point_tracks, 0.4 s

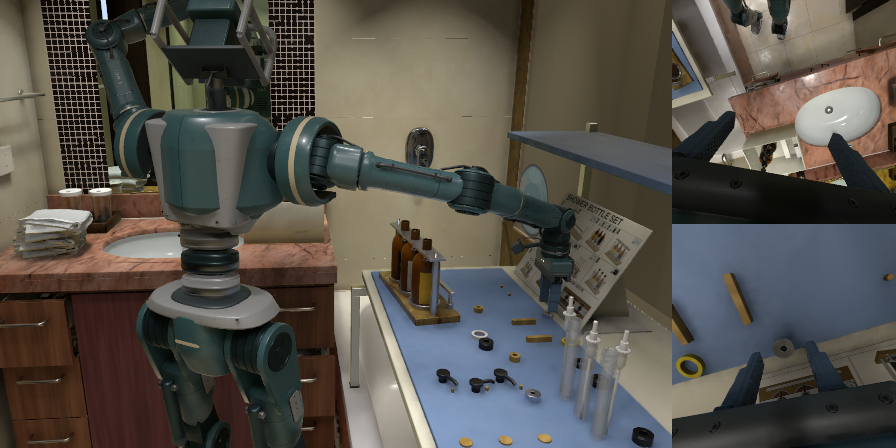R 514 188 1356, 0 96 28, 1 -28 96, 50. L -319 -397 1538, 0 96 28, -90 -12 41, 110. Base. Camera 1462, 0 -96 -28
0: (552.8, 254.0, 1.322)
1: (552.7, 307.0, 1.322)
2: (542.4, 295.0, 1.390)
10: (216.0, 32.0, 1.504)
11: (199.6, 77.8, 1.565)
12: (238.3, 78.5, 1.511)
base: (0.000, 0.000, 0.000)

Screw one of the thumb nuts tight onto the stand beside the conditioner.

0: (553.2, 258.0, 1.324)
1: (552.5, 310.2, 1.328)
2: (543.5, 299.6, 1.387)
10: (216.0, 32.0, 1.504)
11: (199.6, 77.8, 1.564)
12: (238.3, 78.5, 1.511)
